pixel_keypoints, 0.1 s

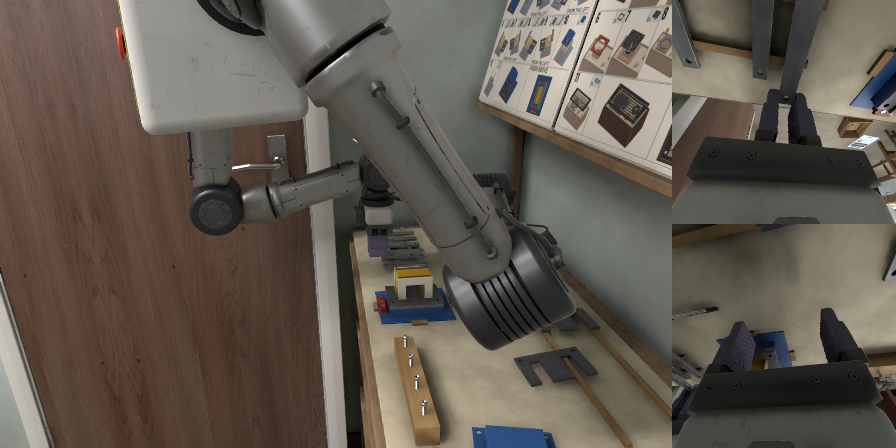R 249 116 874, 9 93 35, 3 35 -94, 77. L 88 53 1094, 3 94 34, 2 34 -94, 15. Base. Camera 489, -5 -94 -34

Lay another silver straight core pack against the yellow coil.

R674519447663599452685643447 L541460450540547458539542447 B500500500
